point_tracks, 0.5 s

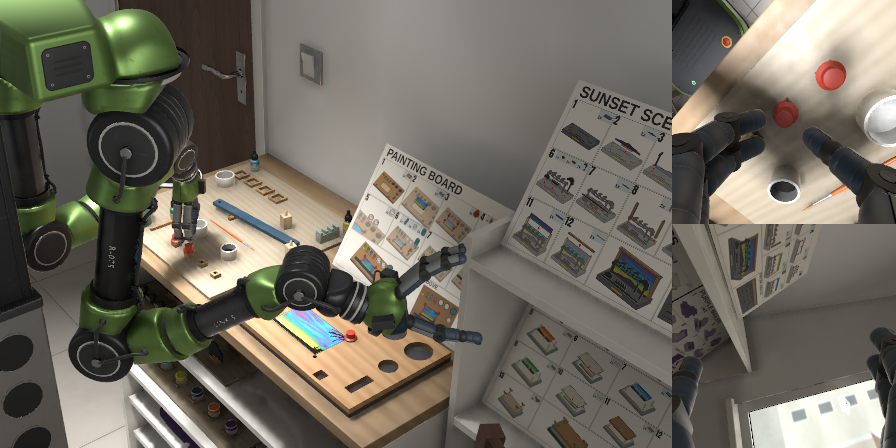R 185 106 1307, 97 -14 -21, -23 -85 -47, 126, tips 0 -75 146, 12 74 147, -12 74 147. L -332 20 2044, -2 91 42, 15 -42 90, 28, tips 0 23 146, 12 -22 146, -12 -22 146. Base. Camera 1952, 1 -86 -51
0: (381.9, 307.0, 1.332)
1: (471.0, 336.5, 1.342)
2: (454.7, 254.4, 1.273)
3: (0.000, -0.075, 0.146)
4: (0.012, 0.074, 0.147)
5: (-0.012, 0.074, 0.147)
10: (185.6, 182.6, 1.994)
11: (191.2, 227.2, 2.066)
12: (184.9, 236.2, 2.023)
13: (0.000, 0.023, 0.146)
14: (0.012, -0.022, 0.146)
15: (-0.012, -0.022, 0.146)
base: (0.000, 0.000, 0.000)

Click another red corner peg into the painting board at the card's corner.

0: (382.1, 307.2, 1.332)
1: (471.3, 336.8, 1.342)
2: (454.9, 254.7, 1.273)
10: (185.2, 183.3, 1.996)
11: (190.6, 227.7, 2.069)
12: (184.2, 236.9, 2.026)
15: (-0.012, -0.023, 0.147)
